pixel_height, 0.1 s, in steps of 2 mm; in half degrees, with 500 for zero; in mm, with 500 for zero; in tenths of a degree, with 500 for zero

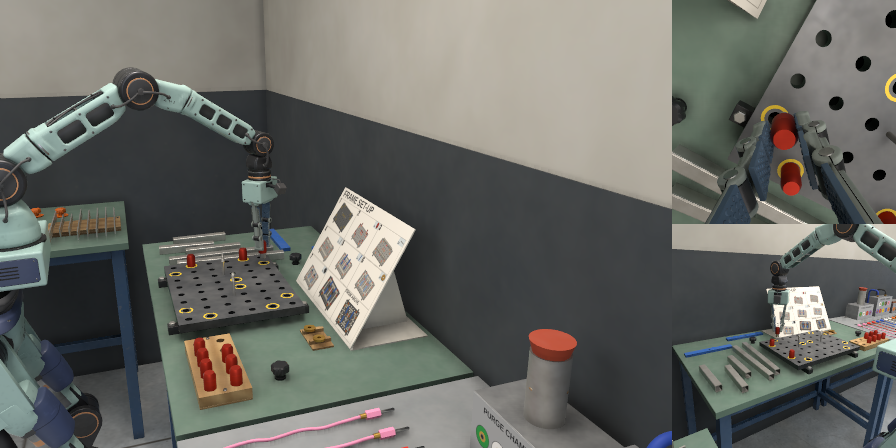R -213 543 1619, 0 100 -1, -42 -1 -91, 23. Base. Camera 1454, 0 29 96, 100 1 0

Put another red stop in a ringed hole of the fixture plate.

R262242451501500500477
